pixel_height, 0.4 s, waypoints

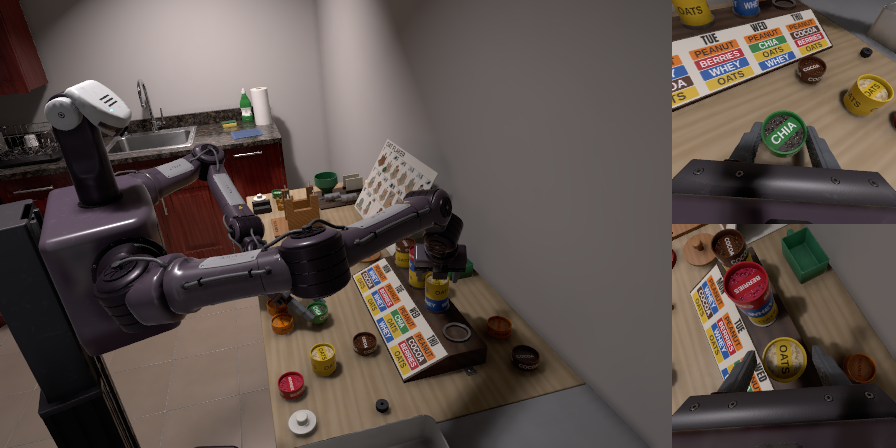R 201 595 861, 8 86 50, 99 0 -16, 71. L -104 689 885, 70 64 -31, -41 0 -91, 55. Base. Camera 735, -3 45 89, 100 7 0

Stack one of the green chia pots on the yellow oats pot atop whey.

R446269174499509500500 L343287108500496500495 B500500500
